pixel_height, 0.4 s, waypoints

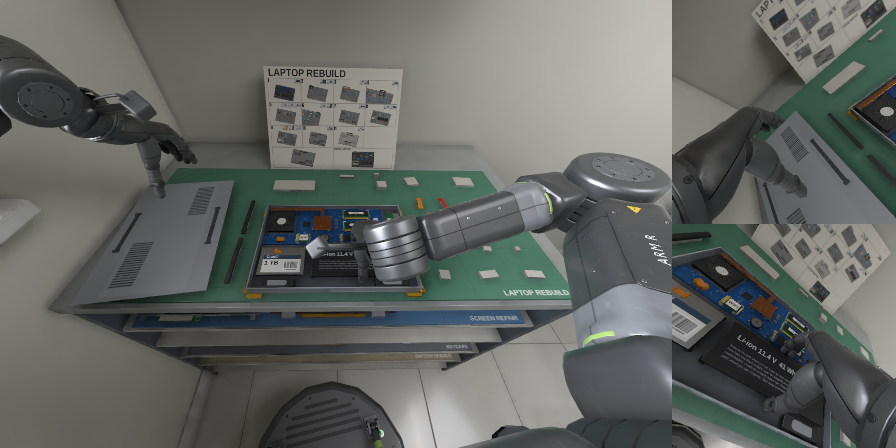R 64 424 279, 0 100 3, -3 -3 100, 77, tips 15 0 124, 24 92 126, 7 92 125, -10 42 56, -22 42 51. L -323 286 386, 0 100 0, -6 0 -100, 96, tips 15 12 123, 21 -106 124, 4 -106 125, -13 -107 122, -28 -104 102. Base. Head -11 41. Camera 457, 2 75 67, 100 -2 0

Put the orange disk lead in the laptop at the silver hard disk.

R360250060500500500509t500496500i500505500m500506500r500498507l500498506 L175173171 B500500500
